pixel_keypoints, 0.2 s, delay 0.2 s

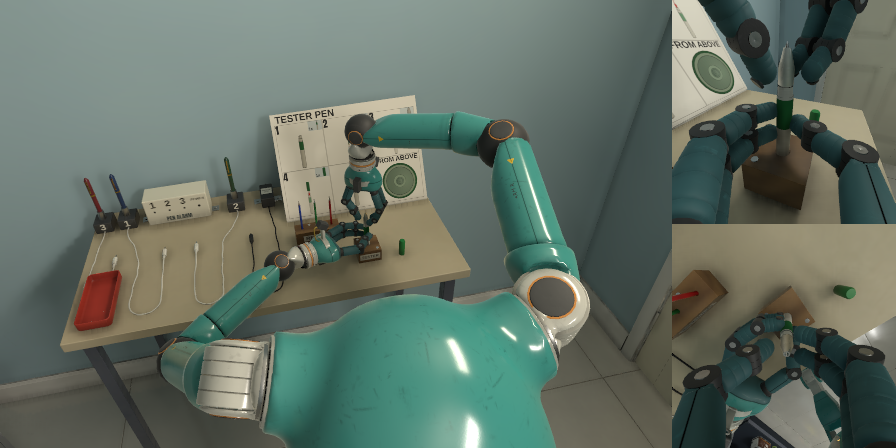R 70 -19 1201, 7 78 63, 92 19 -34, 17, tips 0 -18 146, 12 17 146, -12 17 146. L 71 25 1232, 87 -31 39, 50 52 -70, 8, tips 0 13 145, 12 -13 146, -12 -12 146. Base. Camera 863, -6 -78 -62

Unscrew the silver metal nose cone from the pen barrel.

R527425502526481506530491498t500499500i500501500m500500500 L486537500529517502525510498t500485493i500510496m500511495 B500500500
